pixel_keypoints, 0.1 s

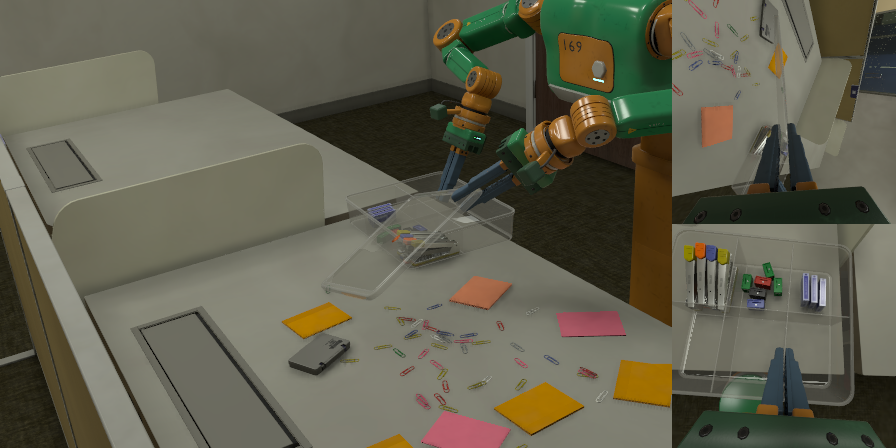R 210 -57 1642, -31 93 21, -40 -33 85, 2. L 192 -37 1252, -65 43 63, -66 -73 -18, 9. Camera 668, -10 -91 -40

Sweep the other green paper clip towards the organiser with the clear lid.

R626371501610460499602454502 L689398492622451495634468494
